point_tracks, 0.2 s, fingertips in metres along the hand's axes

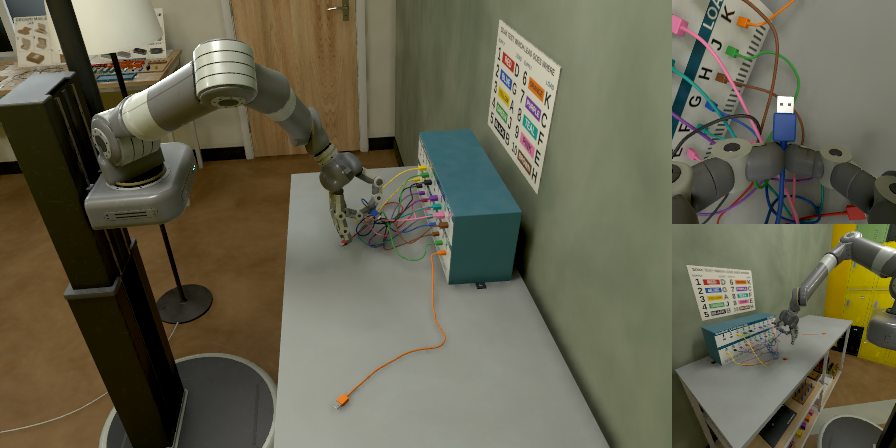R 91 -36 1383, 61 73 30, -76 65 -4, 0, tips 0 -11 158, 30 95 176, 0 9 161, -30 95 176. Base. Camera 893, -5 -83 -55
0: (341.9, 174.5, 1.347)
1: (372.8, 206.8, 1.384)
2: (367.1, 211.8, 1.383)
3 thumb: (0.000, -0.011, 0.158)
4 index: (0.030, 0.095, 0.176)
5 middle: (0.000, 0.009, 0.161)
6 ring: (-0.030, 0.095, 0.176)
base: (0.000, 0.000, 0.000)

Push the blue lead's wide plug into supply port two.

0: (340.2, 164.5, 1.370)
1: (373.8, 192.3, 1.410)
2: (369.0, 197.9, 1.408)
3 thumb: (0.000, -0.003, 0.154)
4 index: (0.030, 0.094, 0.176)
5 middle: (0.000, -0.004, 0.153)
